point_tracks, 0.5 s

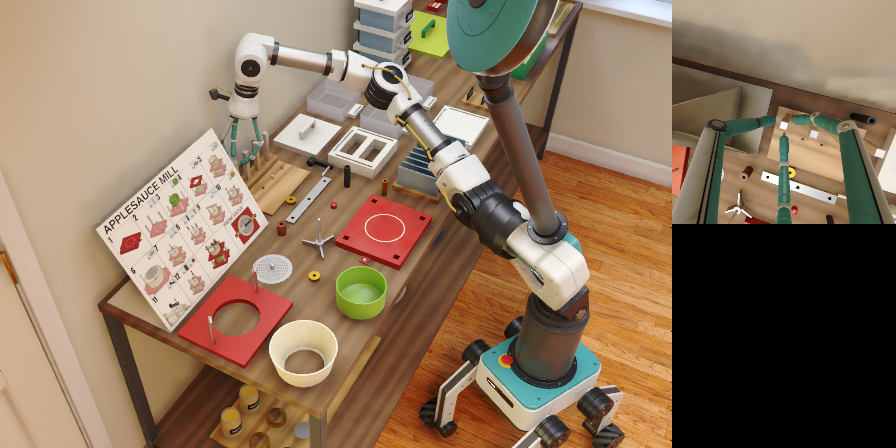R -271 -176 1941, -22 76 62, 68 -34 65, 30, tips 0 -21 199, 19 11 199, -19 11 200. Base. Camera 2119, 0 -73 -69
0: (240.3, 119.5, 1.867)
1: (226.9, 159.9, 1.925)
2: (241.3, 154.7, 1.958)
3: (0.000, -0.021, 0.199)
4: (0.019, 0.011, 0.199)
5: (-0.019, 0.011, 0.200)
base: (0.000, 0.000, 0.000)

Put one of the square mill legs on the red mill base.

0: (241.0, 125.7, 1.880)
1: (229.6, 164.8, 1.942)
2: (239.7, 161.1, 1.965)
3: (0.000, -0.015, 0.199)
4: (0.012, 0.007, 0.199)
5: (-0.011, 0.006, 0.200)
